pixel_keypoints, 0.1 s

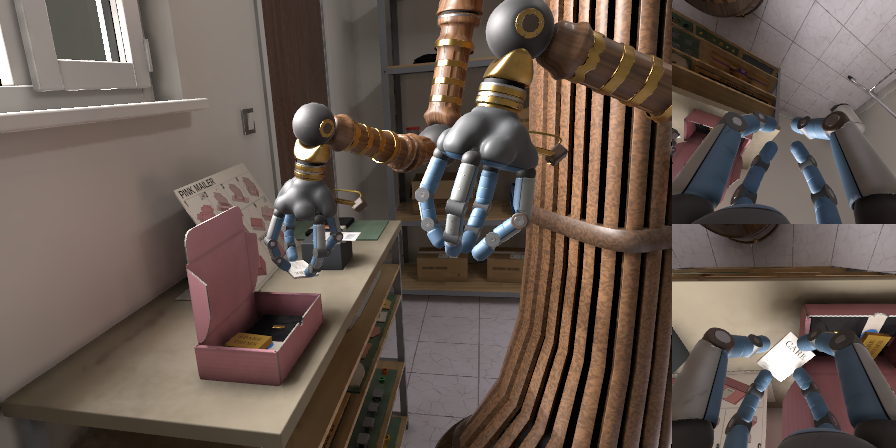R -72 78 1064, -11 94 31, -87 6 -49, 54, tips 0 -40 177, 39 -1 178, 0 33 177, -39 0 178. L 170 24 700, -22 96 16, 84 27 -46, 36, tips 0 28 179, 28 0 179, 0 -28 178, -28 0 179. Base. Camera 454, -8 -96 -25

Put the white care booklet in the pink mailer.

R460482469471565467440571469t500499500i494500498m500498499r507501498 L647396500645535499602515502t500500500i500500499m500500500r500500500 B500500500
